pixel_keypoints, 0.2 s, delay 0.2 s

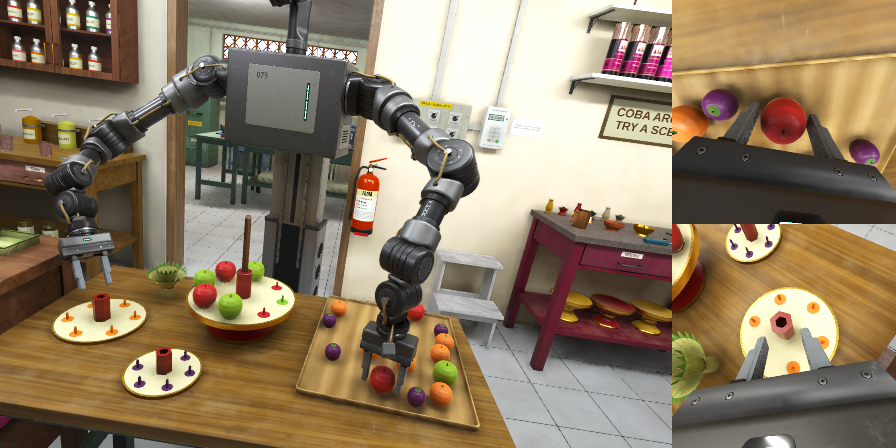R -596 145 952, 35 91 -19, -70 12 -70, 46. L 100 341 837, -13 95 29, -89 -24 38, 66. Base. Camera 578, 13 -95 -29

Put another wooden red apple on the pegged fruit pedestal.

R249519500 L554658499530721494558738504 B500500500
